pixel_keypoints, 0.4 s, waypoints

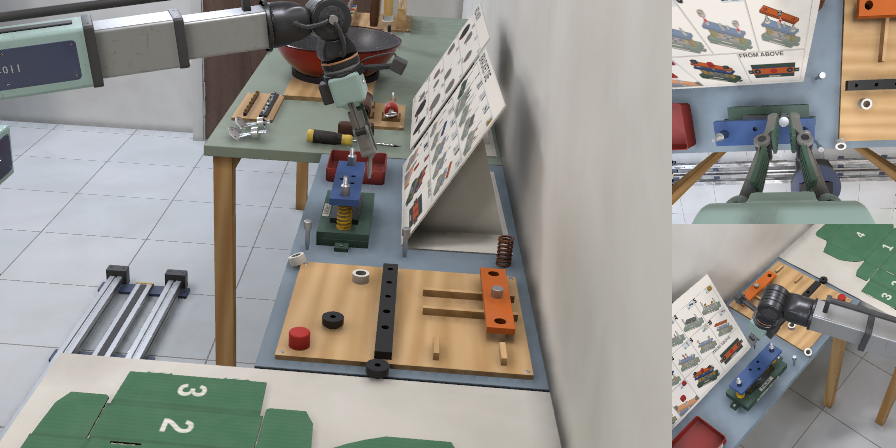R 54 -135 1645, 31 89 34, -9 38 -92, 12. Camera 1487, 4 -92 -39

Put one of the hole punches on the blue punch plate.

R493288517515382513514387520
